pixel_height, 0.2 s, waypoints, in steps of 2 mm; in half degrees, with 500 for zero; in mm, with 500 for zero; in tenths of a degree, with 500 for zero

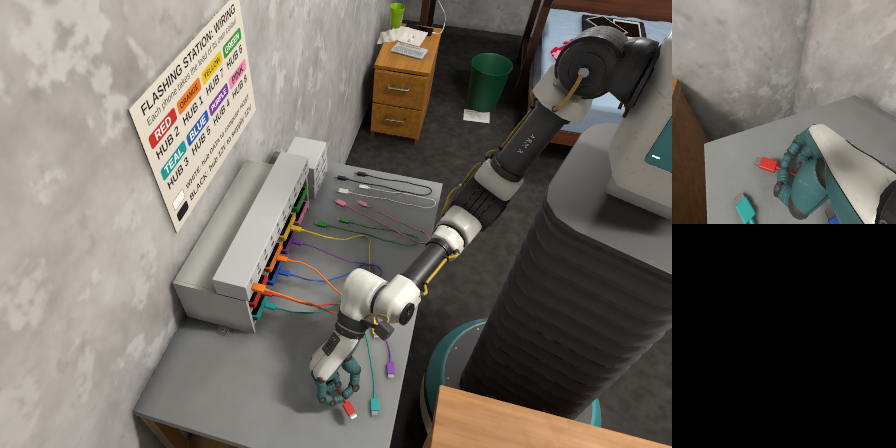R 12 946 356, 23 86 -46, -89 0 -46, 0, tips 18 37 107, 19 52 108, 6 44 65, -10 42 58, -22 42 53. Base. Camera 1768, 0 76 65, 100 0 0

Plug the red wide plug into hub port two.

R341400412500500500500t501510494i502490493m500501498r500501499l500501499 B500500500
